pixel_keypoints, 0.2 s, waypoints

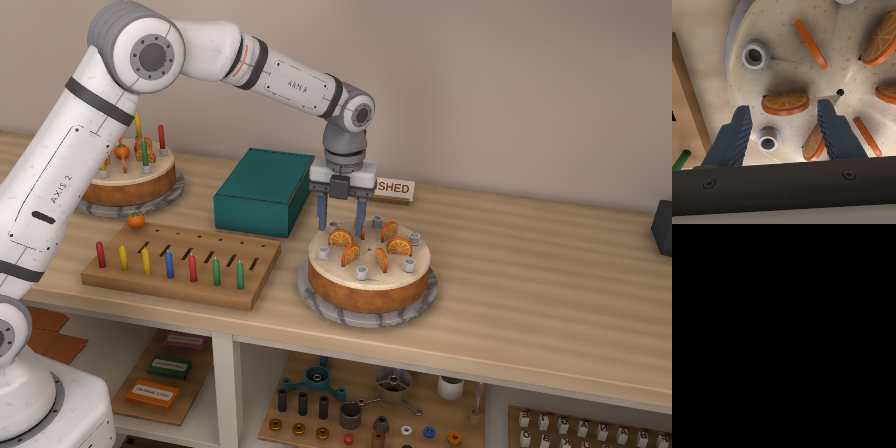R 9 3 1219, -5 86 52, 98 14 -15, 55. Base. Camera 752, 4 -86 -52

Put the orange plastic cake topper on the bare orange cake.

R478378501460466500494473501 B500500500
